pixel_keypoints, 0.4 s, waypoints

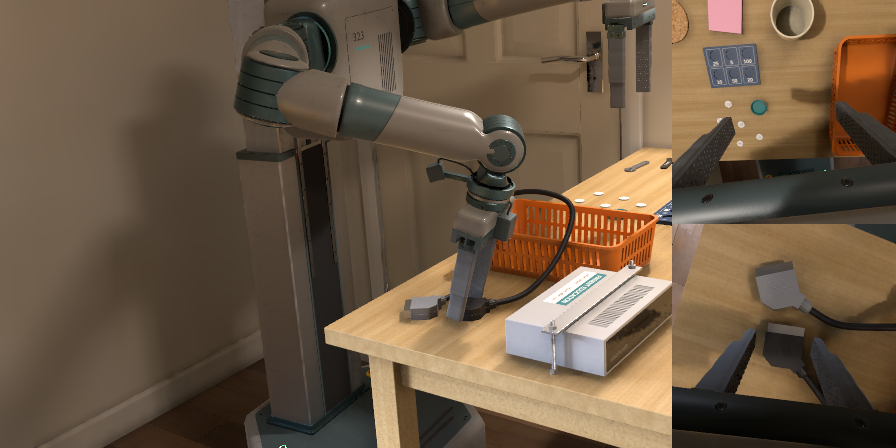R 199 119 1467, -13 90 41, 48 -31 82, 70. L 518 -230 1676, 10 95 30, -56 30 -77, 128. Camera 594, -10 -95 -30

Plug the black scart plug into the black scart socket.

R644511500618632500639600500 L791200500
